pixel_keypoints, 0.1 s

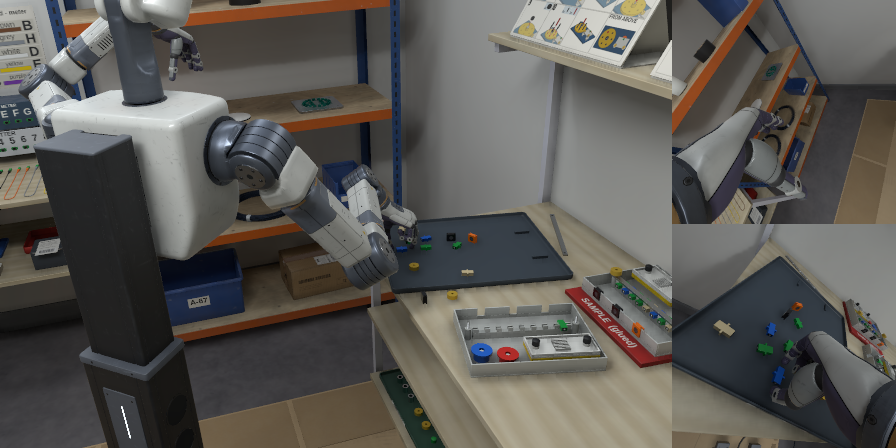R 175 56 1663, 6 90 44, 100 -8 3, 24, tips 14 19 124, 15 74 125, 7 43 74, -10 40 66, -21 39 59. L -406 -413 1689, 6 90 44, -41 42 -81, 96, tips 15 12 123, 21 -106 124, 4 -106 125, -13 -107 122, -28 -104 102. Base. Camera 814, -6 -90 -44

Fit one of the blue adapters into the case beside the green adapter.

R564471501556533501572531501t500500500i500500500m500500500r500500500l501500499 L343203500 B500500500
